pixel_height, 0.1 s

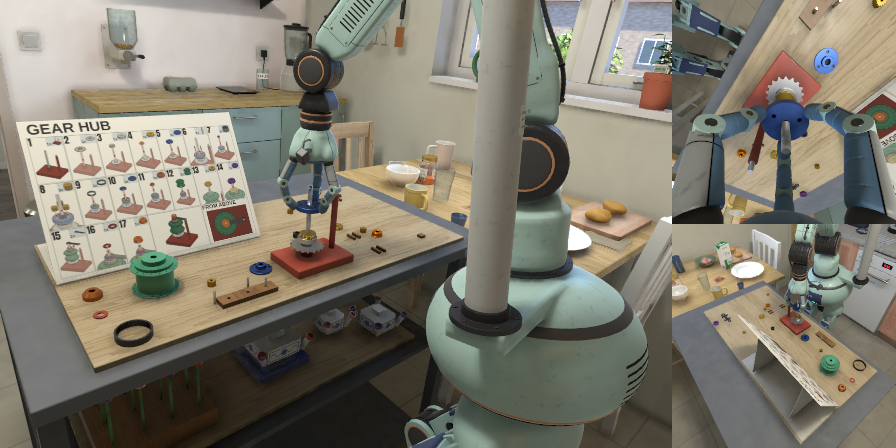R -25 317 857, 0 100 0, -76 0 65, 49, tips 0 -31 146, 30 17 146, -27 16 146. Base. Camera 466, 3 39 92, 100 -8 0

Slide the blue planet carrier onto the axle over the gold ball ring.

R309216118500500500486t500511496i486491496m514491495 B500500500
